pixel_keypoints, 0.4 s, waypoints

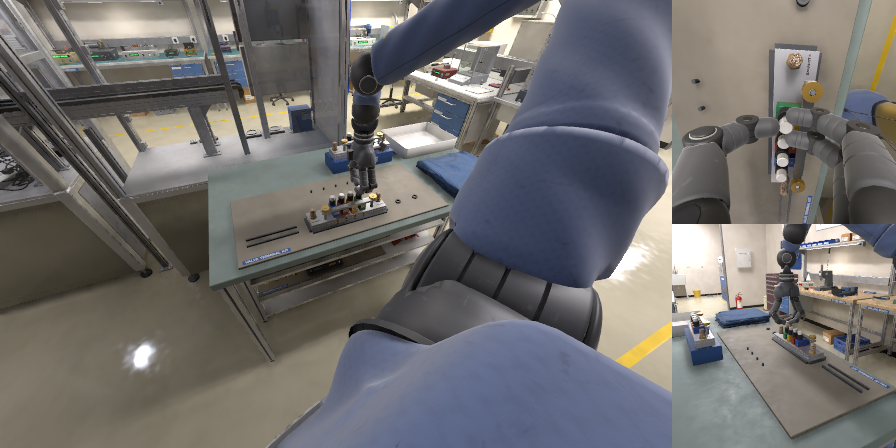R 83 -126 814, 0 71 70, 37 65 -66, 6, tips 0 -17 158, 15 12 160, -15 12 160. Base. Head -48 44. Camera 585, 0 -72 -70

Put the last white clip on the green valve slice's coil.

R525401503522445498523449507t500502499i500499500m500499500 B500500500 E500500
